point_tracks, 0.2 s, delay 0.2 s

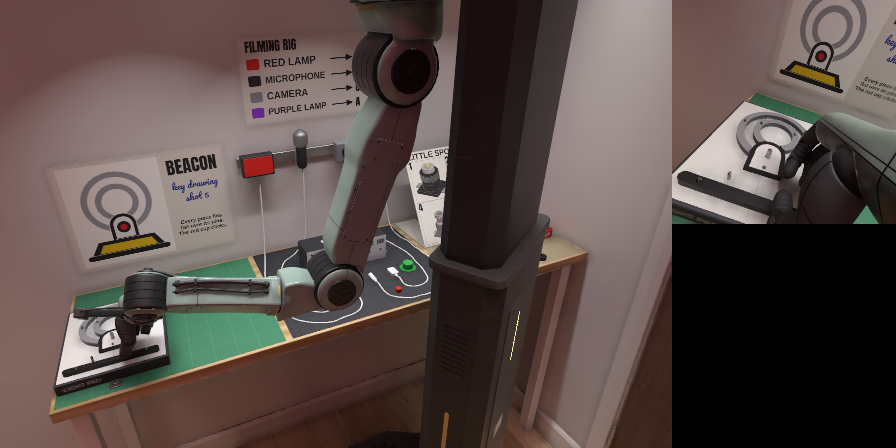R -449 257 946, -31 86 41, -29 -49 82, 6, tips 22 38 128, 24 75 130, 8 52 87, -13 48 77. Base. Camera 1493, -3 -89 -45
0: (132.0, 298.7, 0.897)
1: (124.6, 347.4, 0.935)
2: (125.9, 338.6, 0.957)
3: (0.022, 0.038, 0.128)
4: (0.024, 0.075, 0.130)
5: (0.008, 0.052, 0.087)
6: (-0.013, 0.048, 0.077)
base: (0.000, 0.000, 0.000)

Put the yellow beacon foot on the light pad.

0: (157.6, 259.0, 0.943)
1: (151.9, 308.2, 0.981)
2: (149.7, 296.2, 1.011)
3: (0.022, 0.028, 0.129)
4: (0.023, 0.085, 0.130)
5: (0.008, 0.052, 0.089)
6: (-0.013, 0.048, 0.079)
